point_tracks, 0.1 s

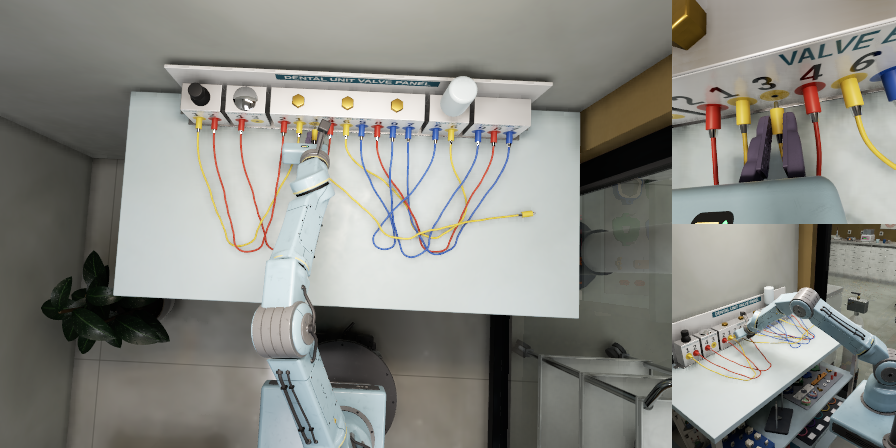R -46 -212 1229, 3 -70 71, 100 4 0, 13. Base. Camera 1264, 0 -9 -100
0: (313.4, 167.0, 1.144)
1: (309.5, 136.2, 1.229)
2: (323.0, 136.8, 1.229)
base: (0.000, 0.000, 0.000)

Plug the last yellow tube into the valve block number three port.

0: (313.4, 164.5, 1.146)
1: (312.2, 133.6, 1.230)
2: (320.3, 133.9, 1.230)
